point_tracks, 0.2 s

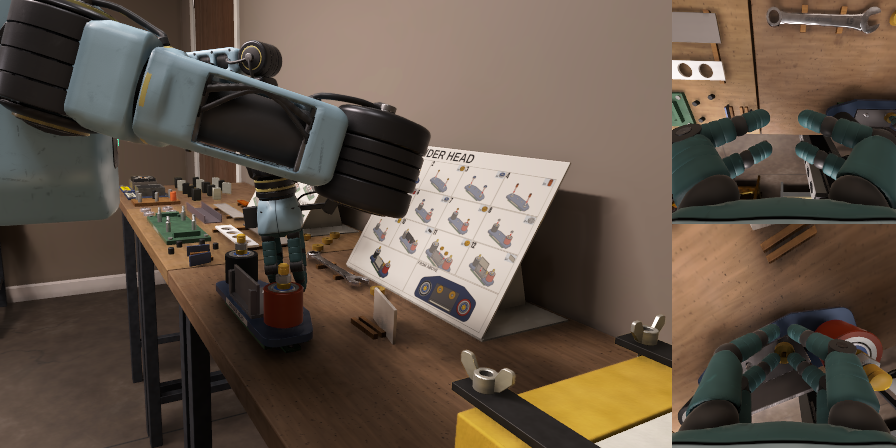R -72 89 805, 12 97 22, 1 22 -98, 7, tips 19 -11 131, 19 11 131, -19 12 132, -19 -12 132. L -152 -104 1062, -2 98 21, 48 19 -86, 24, tips 19 20 109, 19 -20 109, -19 -19 109, -19 20 109. Base. Camera 334, 3 -98 -21
0: (277.3, 204.4, 0.779)
1: (289.3, 277.7, 0.818)
2: (287.9, 283.3, 0.791)
3: (0.019, -0.011, 0.131)
4: (0.019, 0.011, 0.131)
5: (-0.019, 0.012, 0.132)
6: (-0.019, -0.012, 0.132)
10: (259.7, 111.6, 1.037)
11: (264.0, 173.2, 1.043)
12: (256.4, 170.8, 1.080)
13: (0.019, 0.020, 0.109)
14: (0.019, -0.020, 0.109)
15: (-0.019, -0.019, 0.109)
16: (-0.019, 0.020, 0.109)
base: (0.000, 0.000, 0.000)

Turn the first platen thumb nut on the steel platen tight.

0: (274.2, 204.4, 0.775)
1: (283.1, 275.2, 0.824)
2: (291.6, 279.9, 0.802)
3: (0.019, -0.012, 0.131)
4: (0.019, 0.012, 0.131)
6: (-0.019, -0.011, 0.131)
10: (259.6, 111.5, 1.036)
11: (264.0, 173.1, 1.042)
12: (256.2, 170.8, 1.080)
16: (-0.019, 0.019, 0.109)
